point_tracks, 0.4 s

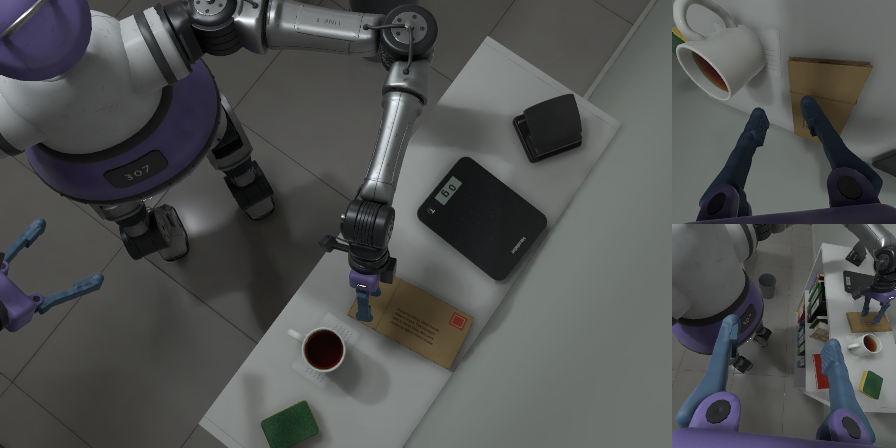R -386 45 882, 49 -49 73, 74 68 -4, 100. L 59 141 1123, 3 67 74, 30 -71 64, 42. Camera 1232, 0 -20 -98
0: (-10.2, 303.5, 0.795)
1: (34.6, 226.4, 0.884)
2: (95.0, 283.3, 0.879)
10: (367.9, 258.6, 1.035)
11: (372.0, 287.1, 1.143)
12: (363.1, 314.0, 1.103)

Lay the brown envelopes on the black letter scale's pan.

10: (413.4, 266.1, 1.077)
11: (401.6, 298.2, 1.180)
12: (397.9, 323.9, 1.131)
